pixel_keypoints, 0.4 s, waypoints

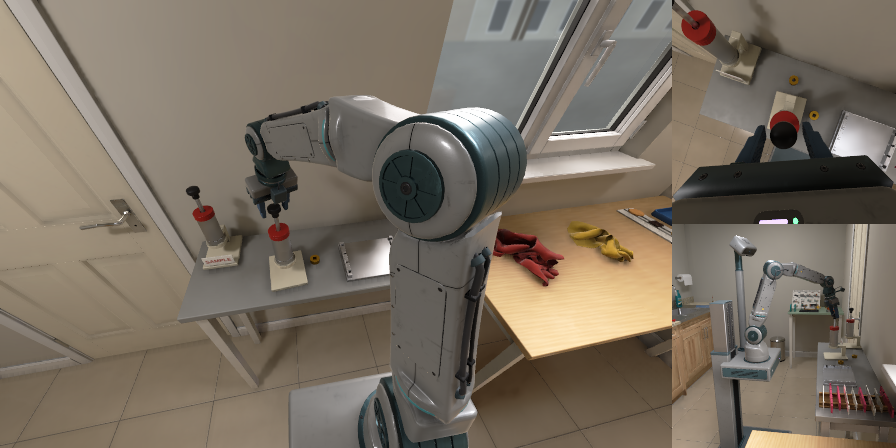R -166 -41 635, -17 55 82, 82 -38 43, 52. Base. Camera 684, 0 -75 -67

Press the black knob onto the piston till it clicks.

R435426491422483487452466497 B500500500
